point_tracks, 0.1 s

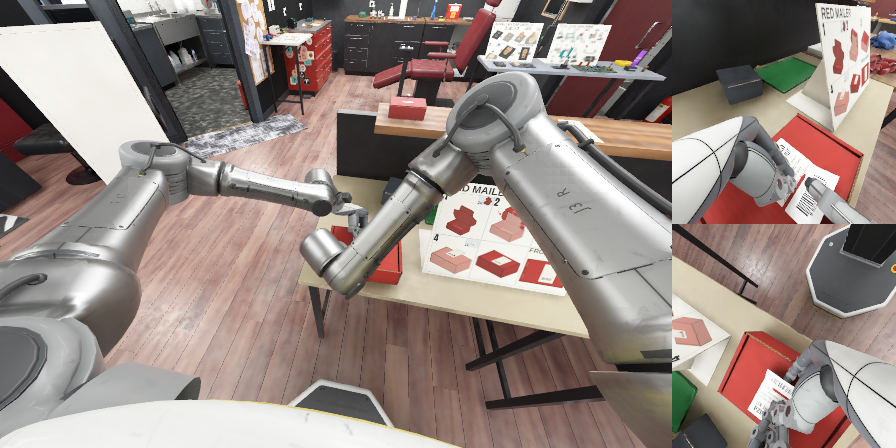R 79 73 661, 39 -40 83, 11 91 39, 16, tips 16 32 134, 15 83 136, 7 47 80, -11 43 71. L 85 54 714, 24 95 22, -66 33 -68, 0, tips 16 -37 134, 20 -50 134, 7 -47 74, -11 -45 66. Base. Head 10 48. Camera 659, 0 -67 -75
0: (347.8, 271.4, 0.562)
1: (361.2, 242.3, 0.654)
2: (362.0, 253.1, 0.669)
3: (0.016, 0.032, 0.134)
4: (0.015, 0.083, 0.136)
5: (0.007, 0.047, 0.080)
6: (-0.011, 0.043, 0.071)
10: (353.4, 203.6, 0.687)
11: (360.0, 241.2, 0.707)
12: (363.6, 238.8, 0.720)
13: (0.016, -0.037, 0.134)
14: (0.020, -0.050, 0.134)
15: (0.007, -0.047, 0.074)
16: (-0.011, -0.045, 0.066)
base: (0.000, 0.000, 0.000)
head: (0.175, 0.838)

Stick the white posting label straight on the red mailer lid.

0: (347.6, 272.8, 0.558)
1: (361.1, 243.4, 0.650)
2: (361.9, 254.2, 0.664)
3: (0.015, 0.033, 0.134)
4: (0.016, 0.081, 0.136)
6: (-0.011, 0.044, 0.071)
10: (353.1, 205.3, 0.690)
11: (359.4, 242.6, 0.710)
12: (363.0, 240.3, 0.723)
13: (0.017, -0.042, 0.132)
14: (0.020, -0.057, 0.135)
